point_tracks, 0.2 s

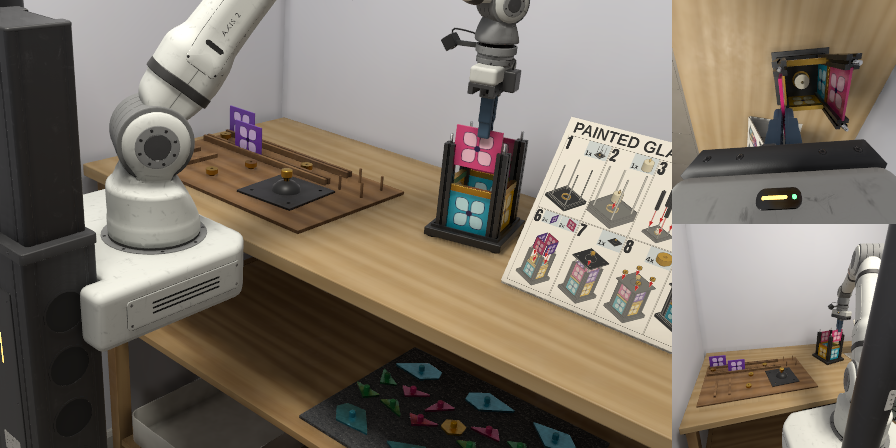R 264 -165 1470, -6 92 39, 48 -32 82, 3. Base. Camera 626, 6 -92 -39
0: (493.5, 61.9, 1.423)
1: (482.2, 130.9, 1.461)
2: (486.6, 127.9, 1.479)
base: (0.000, 0.000, 0.000)

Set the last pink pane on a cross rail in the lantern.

0: (490.7, 80.0, 1.434)
1: (480.0, 147.8, 1.473)
2: (483.8, 145.0, 1.490)
